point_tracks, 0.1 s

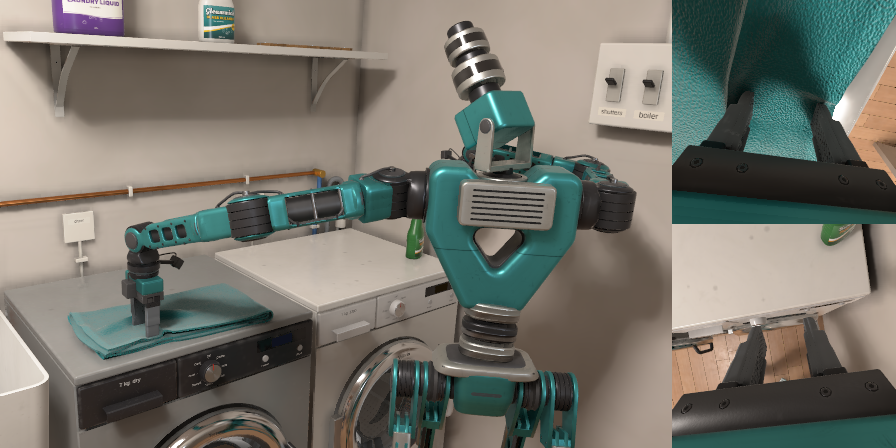R 303 -43 1776, -34 75 57, 77 -13 63, 42. L -432 229 1398, -6 96 27, 64 25 -72, 63. Camera 627, 4 -97 -26
0: (459.2, 175.3, 1.707)
1: (432.9, 209.5, 1.757)
2: (447.2, 207.0, 1.796)
10: (143.0, 274.4, 1.365)
11: (152.2, 330.8, 1.368)
12: (136.8, 317.5, 1.428)

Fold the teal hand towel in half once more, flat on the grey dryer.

0: (459.1, 175.4, 1.708)
1: (432.8, 209.5, 1.757)
2: (447.1, 207.1, 1.796)
10: (142.0, 274.0, 1.370)
11: (152.3, 331.1, 1.369)
12: (135.0, 316.2, 1.437)
